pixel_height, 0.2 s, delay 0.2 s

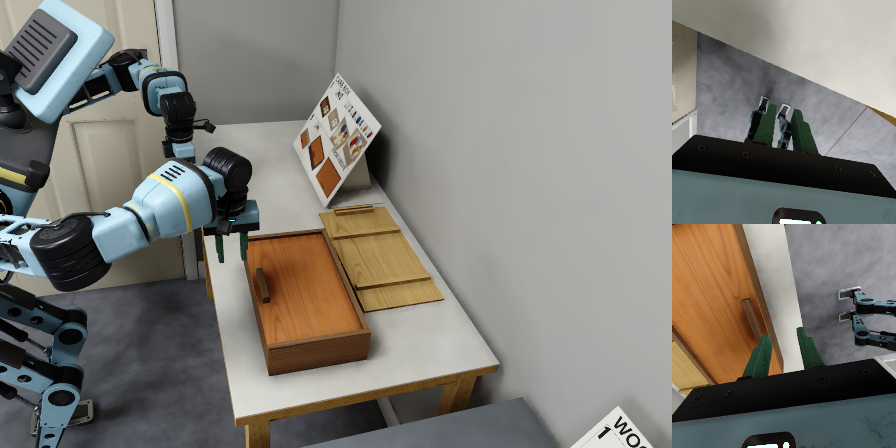R -166 736 907, 1 100 1, -96 1 -27, 36. L -354 784 1277, -1 100 0, 44 0 -90, 22. Base. Camera 920, 4 58 82, 100 -7 0

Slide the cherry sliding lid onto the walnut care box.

R229253185500500501500 L183178137 B500500500
